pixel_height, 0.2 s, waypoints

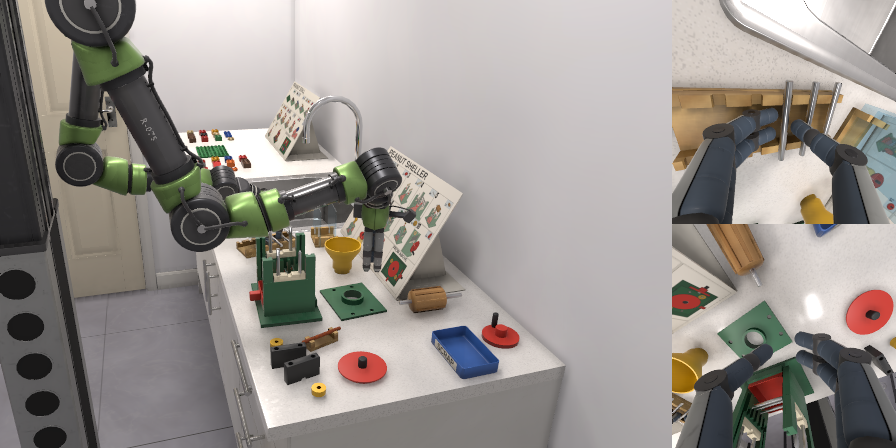R 95 558 1106, 0 100 0, -8 0 -100, 24, tips 0 -21 145, 12 20 147, -12 20 147. L -161 681 1479, 29 94 19, 79 -34 50, 15, tips 0 16 145, 12 -15 147, -12 -16 146. Base. Camera 709, 1 39 92, 100 -3 0

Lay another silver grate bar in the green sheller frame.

R371260151500500500501t500501500i500500500m500499500 L272237028500500500498t500498500i500502500m500503501 B500500500
